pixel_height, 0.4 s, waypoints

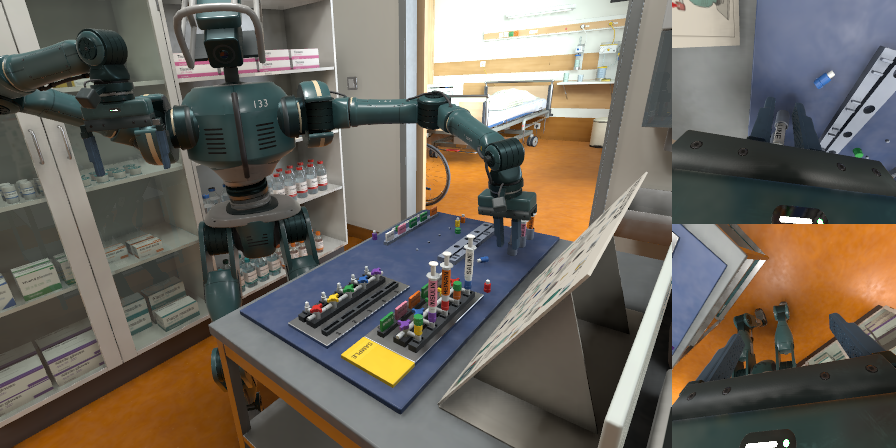R -405 153 755, 0 100 0, -97 0 -23, 110. L 367 403 828, 14 99 4, -73 8 68, 24. Base. Camera 465, -3 37 93, 100 7 0

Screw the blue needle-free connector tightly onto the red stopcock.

R132165312 L495242062520527462500 B500500500
